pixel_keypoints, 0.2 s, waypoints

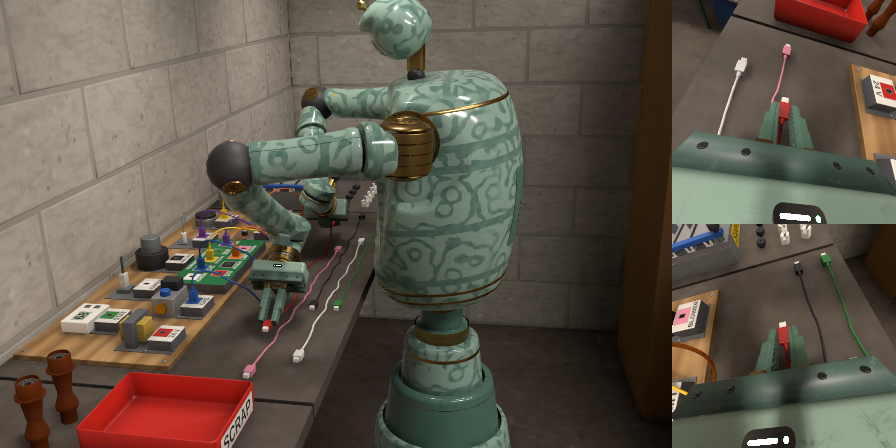R -6 -8 1972, 19 30 93, 98 3 -21, 15. L -132 185 1412, -16 81 -57, -98 -5 21, 15. Base. Camera 641, -4 -95 -31

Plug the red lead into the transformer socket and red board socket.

R482440485488470483494470484 L439526490423605495433606498 B500500500
